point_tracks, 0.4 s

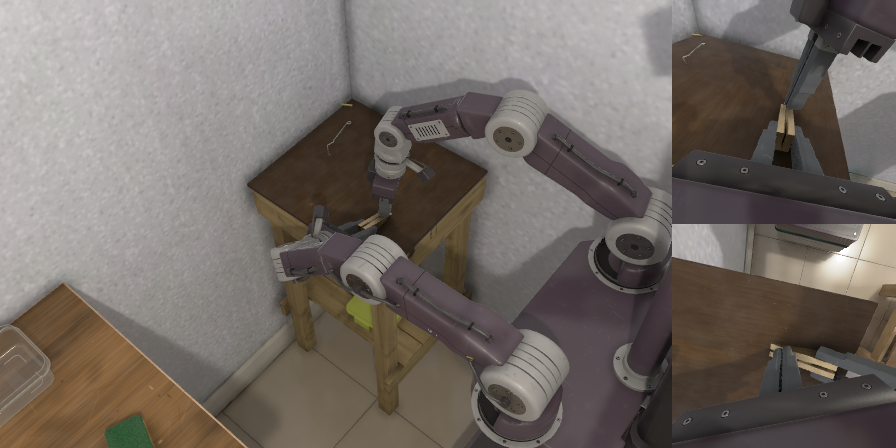R 109 -33 1645, -2 58 81, -29 77 -56, 1. L 65 11 1634, 59 -23 78, 77 45 -45, 21. Camera 2053, -8 -63 -77
0: (388.5, 173.9, 1.548)
1: (385.2, 204.7, 1.651)
2: (382.9, 211.9, 1.640)
10: (332.5, 241.7, 1.541)
11: (372.0, 232.3, 1.625)
12: (357.3, 223.8, 1.643)

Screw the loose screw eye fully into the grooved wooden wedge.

0: (388.6, 173.8, 1.549)
1: (388.0, 207.2, 1.649)
2: (379.9, 209.9, 1.643)
10: (332.6, 241.8, 1.542)
11: (368.6, 230.7, 1.631)
12: (360.9, 226.2, 1.640)
